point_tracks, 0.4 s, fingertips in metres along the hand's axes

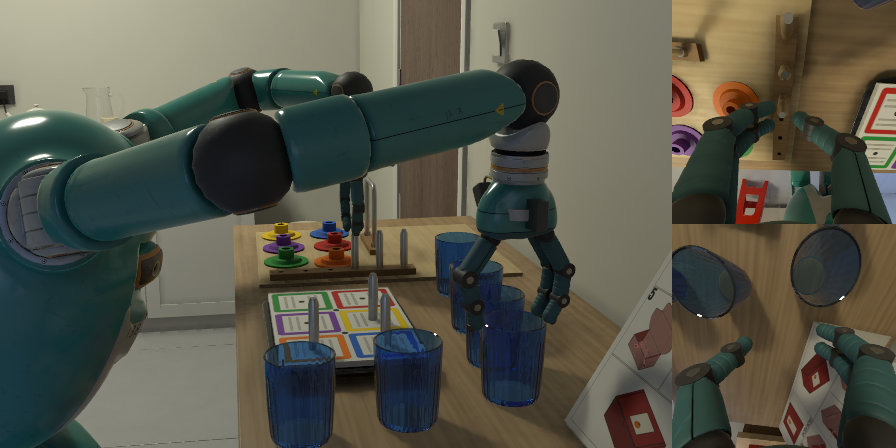R 191 96 895, 0 97 25, 93 -10 36, 70, tips 0 -44 145, 12 43 146, -12 43 146. L 34 0 1474, 2 97 22, 12 22 -97, 19, tips 0 18 145, 12 -17 147, -12 -18 147. Base. Camera 436, -1 -97 -22
0: (516.0, 203.5, 0.865)
1: (474.4, 316.3, 0.879)
2: (544.6, 305.3, 0.911)
3 thumb: (0.000, -0.044, 0.145)
4 index: (0.012, 0.043, 0.146)
5 middle: (-0.012, 0.043, 0.146)
10: (352.5, 156.9, 1.447)
11: (355.3, 225.7, 1.455)
12: (352.2, 220.9, 1.493)
13 thumb: (0.000, 0.018, 0.145)
14 index: (0.012, -0.017, 0.147)
15 middle: (-0.012, -0.018, 0.147)
base: (0.000, 0.000, 0.000)

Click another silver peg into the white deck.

0: (516.0, 203.6, 0.865)
1: (474.5, 316.4, 0.879)
2: (544.6, 305.4, 0.911)
5 middle: (-0.012, 0.043, 0.147)
10: (352.4, 170.8, 1.453)
11: (354.4, 238.1, 1.469)
12: (352.7, 235.2, 1.490)
13 thumb: (0.000, 0.010, 0.145)
14 index: (0.012, -0.007, 0.147)
15 middle: (-0.012, -0.008, 0.147)
